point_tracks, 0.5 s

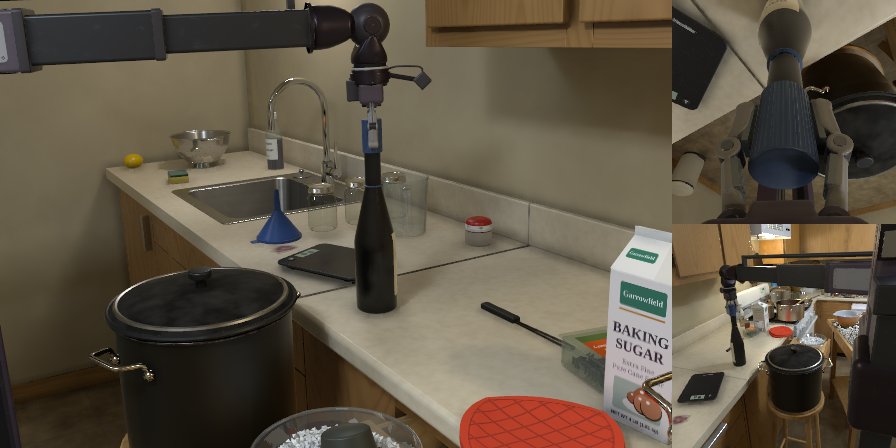R 65 -148 1295, 5 96 26, -2 26 -96, 34. Camera 1428, -4 -96 -26
0: (369.0, 69.6, 1.263)
1: (371.5, 136.6, 1.321)
2: (372.3, 141.3, 1.269)

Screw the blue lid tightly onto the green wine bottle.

0: (369.2, 76.2, 1.266)
1: (371.7, 142.9, 1.323)
2: (372.4, 147.6, 1.273)
